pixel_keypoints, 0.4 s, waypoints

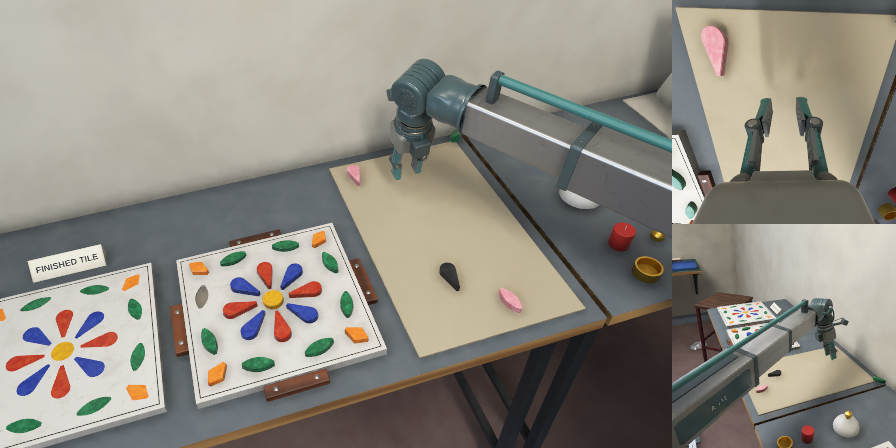R 142 -113 1133, 2 50 86, 94 -31 16, 31. Base. Camera 780, -4 -71 -70

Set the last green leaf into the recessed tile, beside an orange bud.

R606307580596362582619361565
